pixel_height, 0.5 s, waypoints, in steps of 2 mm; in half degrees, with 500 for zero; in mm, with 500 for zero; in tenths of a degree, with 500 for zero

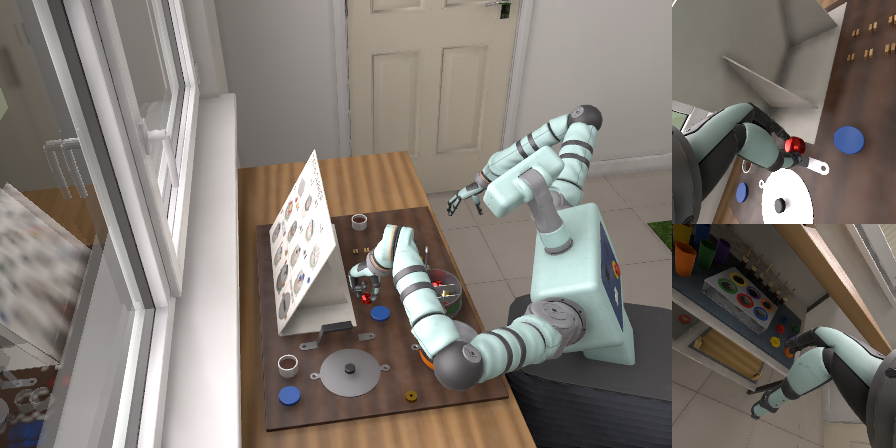R 376 1255 1687, 0 100 0, -100 0 5, 81, tips 13 -10 103, 18 89 104, 3 90 105. L 26 1028 1071, 7 99 -8, 88 -10 -46, 11, tips 12 -23 105, 12 -56 106, 5 -36 58. Base. Camera 1954, -3 61 80, 100 4 0

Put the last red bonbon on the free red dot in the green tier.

R468179413500500501500 L365295463500500500489t500495499i501505499m500500500 B500500500
